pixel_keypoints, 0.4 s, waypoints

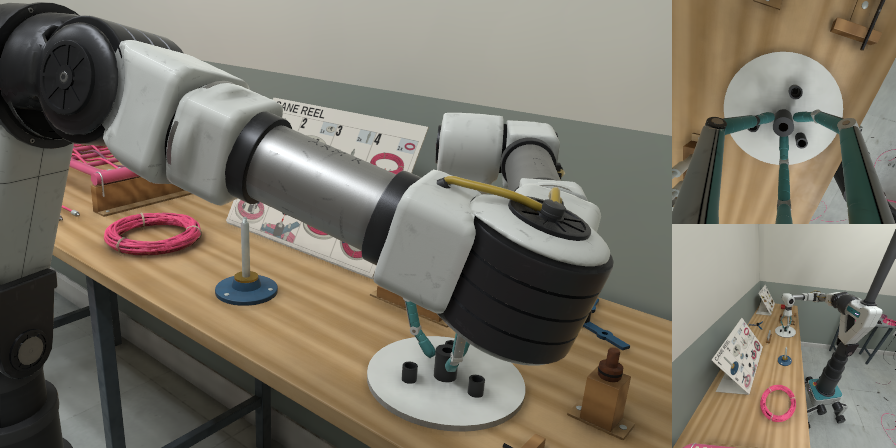R 152 177 898, -3 94 35, -84 17 -51, 33, tips 0 -23 200, 20 11 200, -19 11 199. Camera 522, 2 -94 -35

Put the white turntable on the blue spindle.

R616578502617692496601701508t500523493i474485490m525486491
